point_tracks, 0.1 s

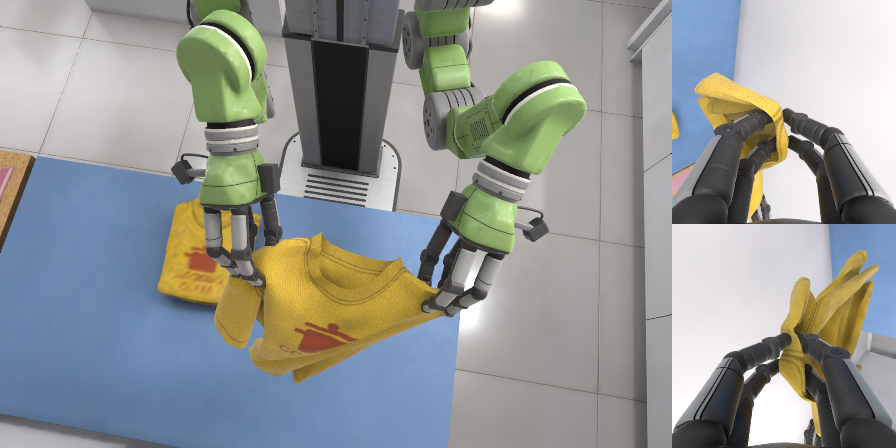R -108 58 623, 6 95 30, 38 -30 87, 0, tips 19 2 143, 18 12 150, -18 6 146, -18 -8 148. L 128 95 622, -36 88 31, 21 40 -89, 0, tips 18 3 147, 18 -12 147, -18 -6 149, -18 9 147. Base. Camera 2000, -1 -30 -95
0: (236.0, 174.9, 0.586)
1: (243.2, 273.3, 0.614)
2: (251.9, 267.1, 0.631)
3: (0.019, 0.002, 0.143)
4: (0.018, 0.012, 0.150)
5: (-0.018, 0.006, 0.146)
6: (-0.018, -0.008, 0.148)
10: (482.1, 213.7, 0.585)
11: (441.7, 304.4, 0.613)
12: (435.4, 295.8, 0.631)
13: (0.018, 0.003, 0.147)
14: (0.018, -0.012, 0.147)
15: (-0.018, -0.006, 0.149)
16: (-0.018, 0.009, 0.147)
base: (0.000, 0.000, 0.000)

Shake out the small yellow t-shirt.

0: (236.4, 171.7, 0.592)
1: (244.7, 269.4, 0.619)
2: (253.3, 263.2, 0.637)
3: (0.019, 0.019, 0.132)
4: (0.018, -0.028, 0.124)
5: (-0.018, -0.028, 0.124)
6: (-0.018, 0.029, 0.123)
10: (492.9, 212.3, 0.575)
11: (452.7, 304.6, 0.605)
12: (446.7, 295.8, 0.623)
13: (0.018, -0.023, 0.131)
14: (0.018, 0.026, 0.124)
15: (-0.018, 0.033, 0.122)
16: (-0.018, -0.026, 0.125)
